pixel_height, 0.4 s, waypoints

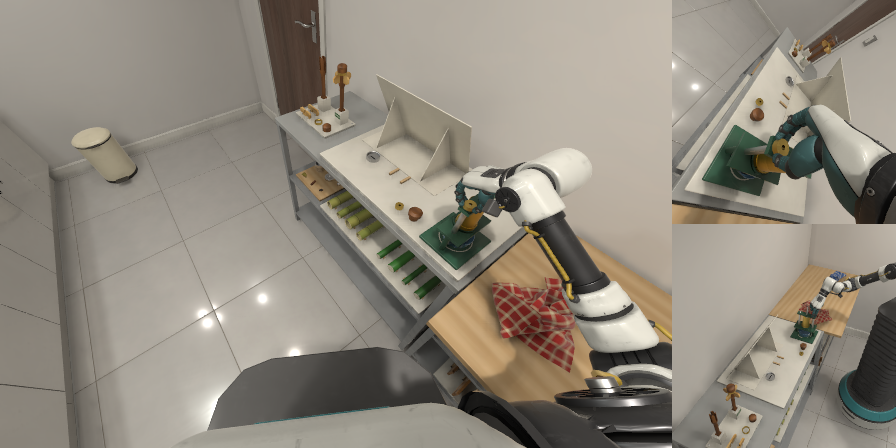R 334 485 431, 20 97 12, -50 0 86, 21, tips 15 29 124, 25 63 125, 10 66 126, -10 43 56, -22 42 51. Base. Camera 705, 0 79 61, 100 0 0

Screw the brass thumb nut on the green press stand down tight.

R470204220499501499498t500499500i500501500m501501500r500500500l500500500 B500500500
